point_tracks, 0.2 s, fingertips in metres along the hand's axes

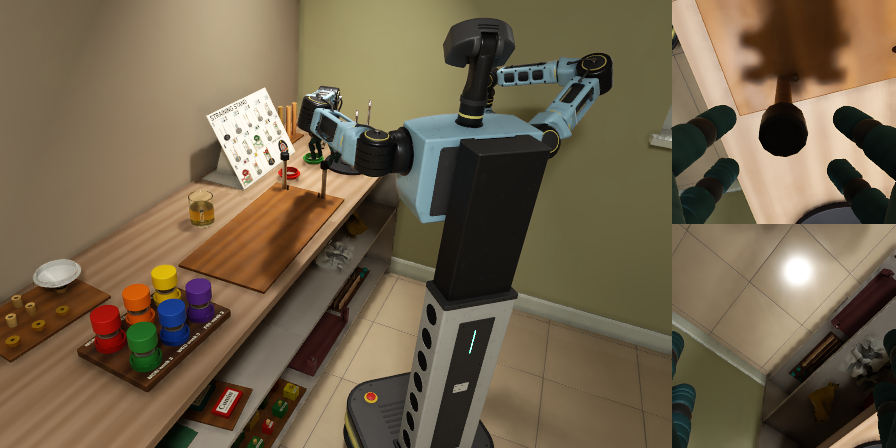R 464 -268 1750, -6 86 51, -95 11 -29, 112, tips 19 -66 131, 19 66 131, -19 66 131, -19 -66 131. L -38 -236 1853, -6 86 51, -79 -36 50, 55, tips 19 36 131, 19 -35 131, -19 -37 131, -19 36 131. Base. Camera 927, 6 -86 -51
0: (480.7, 108.4, 1.688)
1: (490.4, 141.9, 1.769)
2: (456.0, 144.3, 1.731)
3 thumb: (0.019, -0.066, 0.131)
4 index: (0.019, 0.066, 0.131)
5 middle: (-0.019, 0.066, 0.131)
6 ring: (-0.019, -0.066, 0.131)
10: (326.1, 124.4, 1.791)
11: (316.0, 153.6, 1.871)
12: (332.5, 159.8, 1.834)
13 thumb: (0.019, 0.036, 0.131)
14 index: (0.019, -0.035, 0.131)
15 middle: (-0.019, -0.037, 0.131)
16 ring: (-0.019, 0.036, 0.131)
base: (0.000, 0.000, 0.000)

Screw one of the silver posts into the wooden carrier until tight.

0: (480.7, 108.4, 1.688)
1: (490.4, 141.8, 1.768)
2: (456.0, 144.3, 1.730)
10: (326.1, 126.5, 1.795)
11: (317.0, 155.9, 1.872)
12: (331.6, 161.4, 1.839)
13 thumb: (0.019, 0.031, 0.131)
14 index: (0.019, -0.031, 0.131)
15 middle: (-0.019, -0.032, 0.131)
16 ring: (-0.019, 0.031, 0.131)
